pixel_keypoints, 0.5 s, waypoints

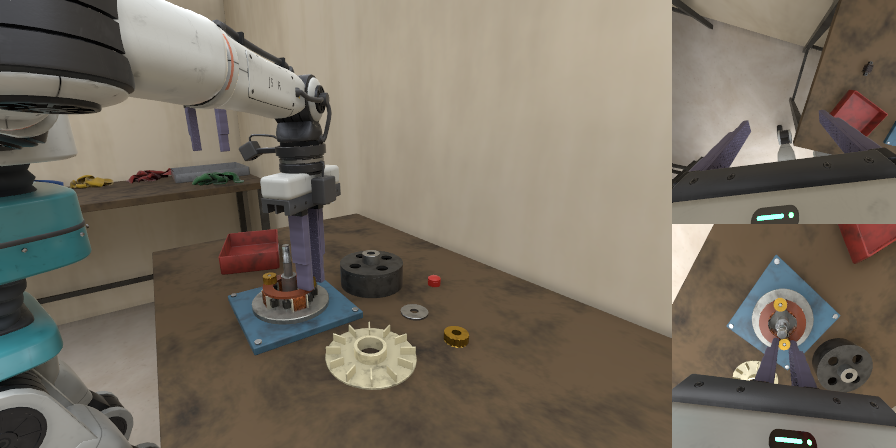R -39 83 531, 5 96 29, 51 -28 81, 20. L -348 -214 947, 5 96 29, 78 14 -61, 128. Base. Camera 292, -5 -96 -29

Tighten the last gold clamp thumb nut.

R467466498458586503488572494 L367315500 B500500500
